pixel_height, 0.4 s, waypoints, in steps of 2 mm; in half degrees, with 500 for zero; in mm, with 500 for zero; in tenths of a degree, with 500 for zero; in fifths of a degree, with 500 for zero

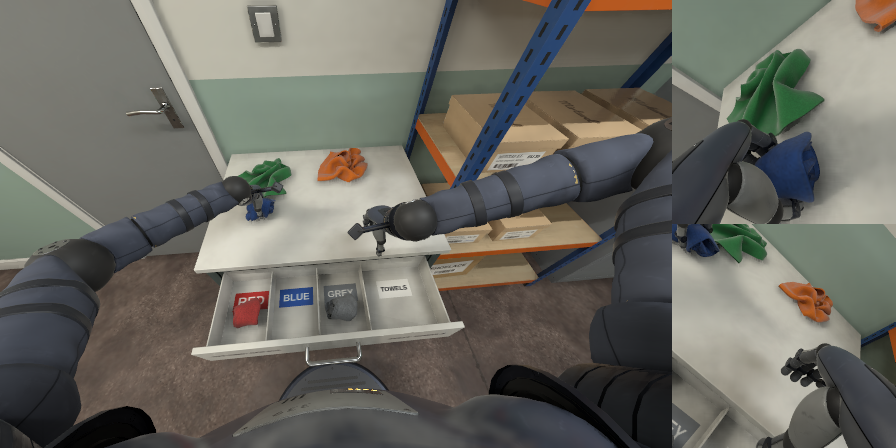R 102 502 347, 1 100 0, -23 0 97, 76, tips 15 1 124, 21 92 125, 4 92 126, -12 93 122, -28 95 107. L -264 590 526, 0 100 1, 22 1 -98, 32, tips 14 -20 125, 21 -67 126, 4 -67 126, -13 -67 122, -27 -71 109. Base. Head -5 52. Camera 1405, 0 79 62, 100 0 0

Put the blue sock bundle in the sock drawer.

R372236451500500500501t500500500i500500500m500500500r500500500l500500500 L261209407500504500468t503469491i499519494m500512497r500511500l500513500 B500500500 E500500
